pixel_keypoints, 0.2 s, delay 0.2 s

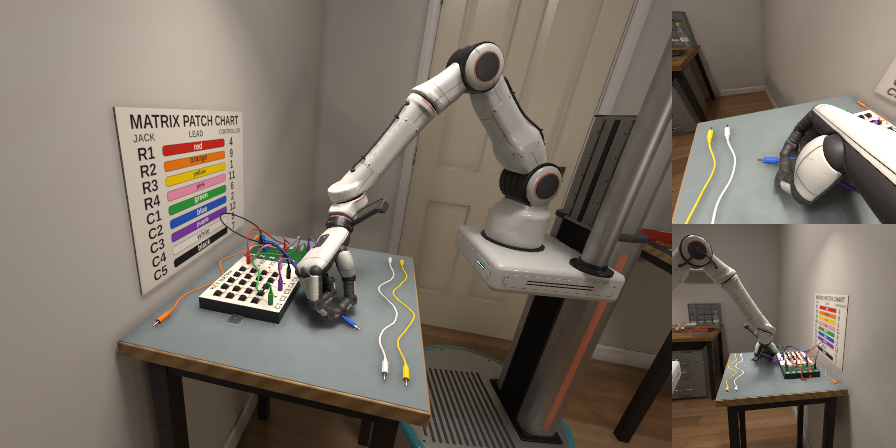R 10 196 646, 26 96 -4, -75 17 -64, 0, tips 23 58 153, 27 74 157, 10 62 94, -14 58 83, -30 58 75. Base. Camera 413, 9 -94 -34

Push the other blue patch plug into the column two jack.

R490544491508624491501629490t503508496i502489494m500502496r499502496l500501497 B500500500
